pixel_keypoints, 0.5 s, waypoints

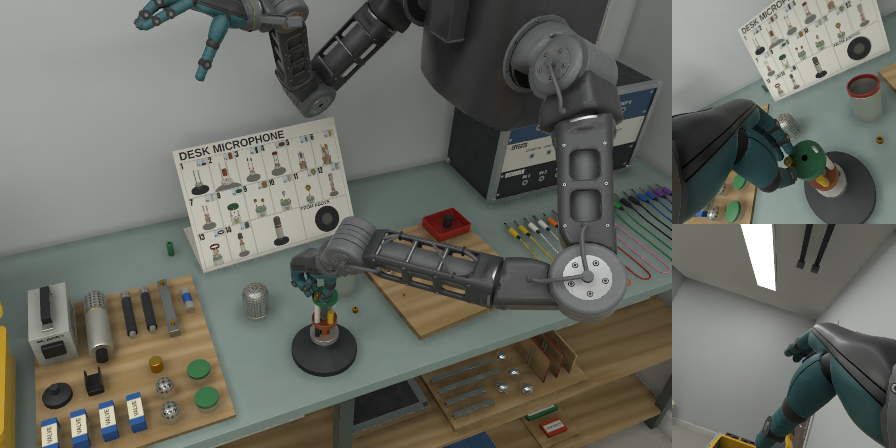R -258 -280 959, -58 81 -12, -57 -51 -64, 96, tips 15 -12 123, 21 106 124, 4 106 125, -13 107 122. L -36 134 1158, -1 78 62, 69 45 -56, 17, tips 15 -31 124, 24 -63 126, 6 -63 125, -10 -40 66. Base. Camera 1009, 2 -78 -62

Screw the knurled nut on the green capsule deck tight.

R384155501365275501311200501t500500500 L481531501492600513470603489t500500501i500499500m500500500r500500500 B500500500
